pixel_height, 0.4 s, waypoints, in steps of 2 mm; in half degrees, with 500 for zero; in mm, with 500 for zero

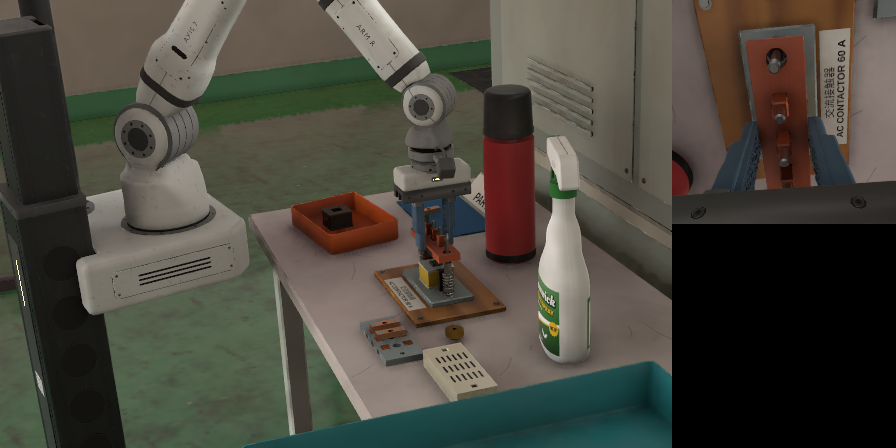R 105 660 1638, -1 100 0, -96 -1 -26, 35. Camera 1553, -3 36 93, 100 8 0

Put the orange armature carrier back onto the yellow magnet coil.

R434240444500500500492
